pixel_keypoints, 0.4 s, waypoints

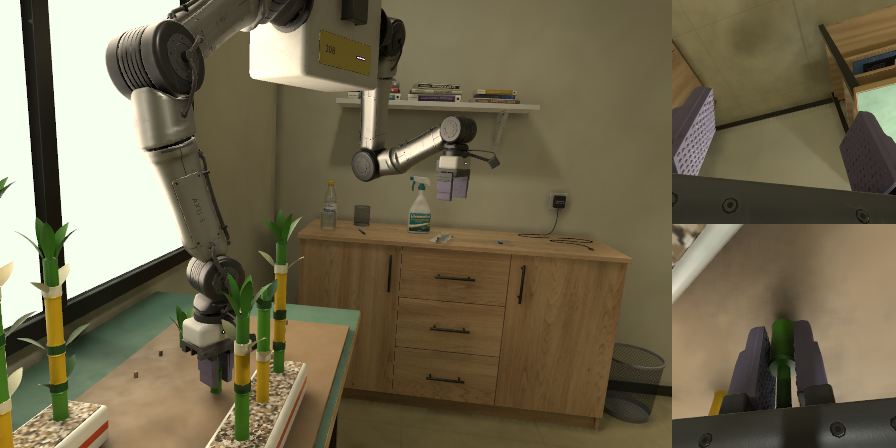R -202 253 771, -5 98 18, -62 11 -77, 17. L 316 -80 1247, -4 98 18, -60 12 -79, 94. Base. Camera 441, 4 -98 -18

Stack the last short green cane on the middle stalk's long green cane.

R372540439378647434368653448 L618388500 B500500500
